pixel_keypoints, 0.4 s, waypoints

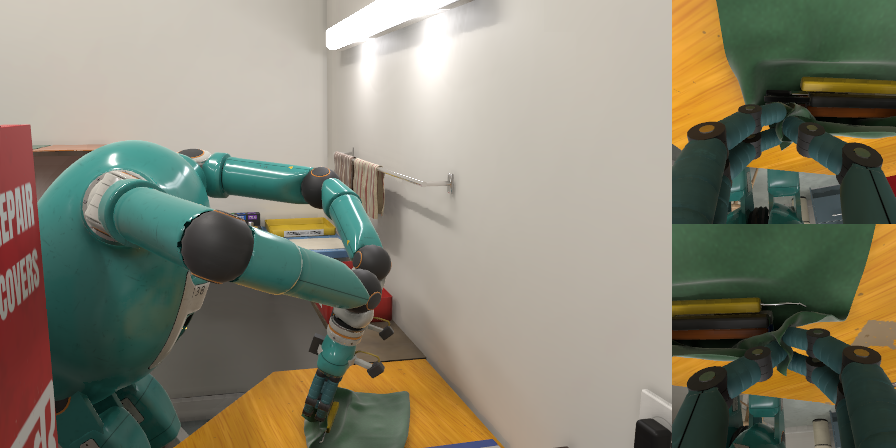R -34 322 1119, -31 91 28, -19 23 -95, 0, tips 0 -5 143, 12 7 144, -12 6 145. L -6 295 1263, -32 94 14, -13 10 -99, 0, tips 0 7 143, 12 -7 145, -12 -7 145. Base. Camera 1276, 0 -98 -18

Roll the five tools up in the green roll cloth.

R513700493490778499487787499t500510495i500492497m500492497 L527646505503731499504727499t500490495i500507497m500508497 B500500500
